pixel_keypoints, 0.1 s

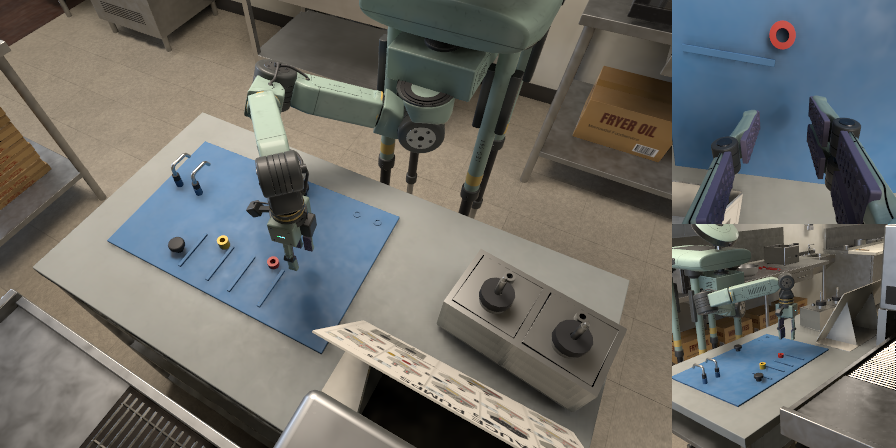R -79 61 934, 5 58 81, 33 -78 54, 42. Base. Camera 1774, -5 -59 -81

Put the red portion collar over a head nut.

R434491528438558526450523525 B500500500
